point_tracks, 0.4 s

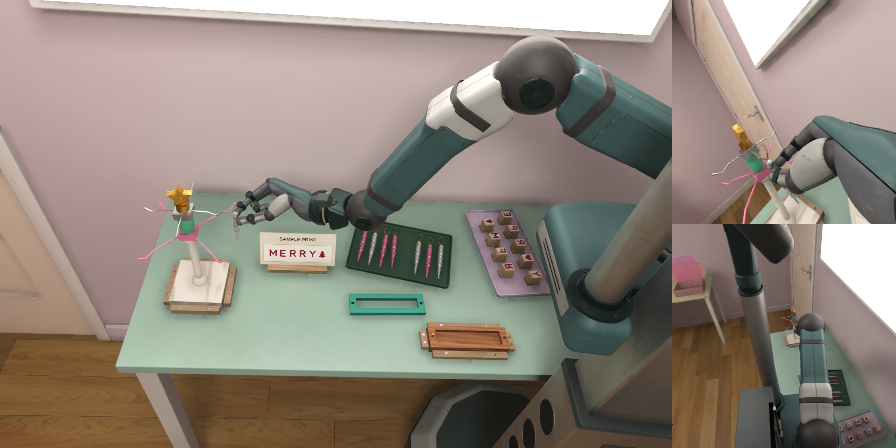R -177 -16 899, -88 48 -5, -44 -74 51, 0, tips 15 36 124, 16 57 126, 7 43 70. Base. Camera 872, 6 -69 -72
0: (296.8, 183.8, 0.905)
1: (242.4, 218.2, 0.894)
2: (238.8, 210.4, 0.904)
3: (0.015, 0.036, 0.124)
4: (0.016, 0.057, 0.126)
5: (0.007, 0.043, 0.070)
base: (0.000, 0.000, 0.000)

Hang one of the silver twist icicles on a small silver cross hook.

0: (286.2, 188.0, 0.915)
1: (232.3, 222.1, 0.904)
2: (228.8, 214.4, 0.914)
3: (0.016, 0.040, 0.123)
4: (0.017, 0.053, 0.125)
